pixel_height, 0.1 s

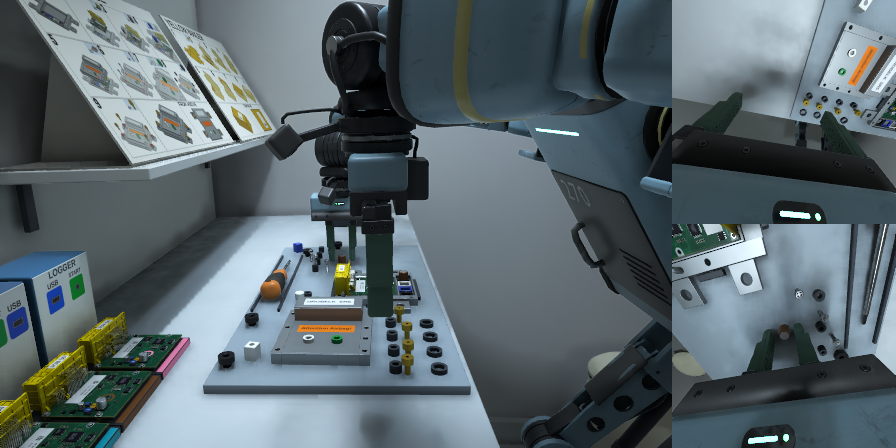R 2 274 900, 0 100 1, -100 0 6, 28. L 36 156 431, 0 100 0, 7 0 100, 110. Base. Camera 308, -1 23 97, 100 4 0

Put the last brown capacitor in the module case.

R341253035500500500472 L378276152 B500500500
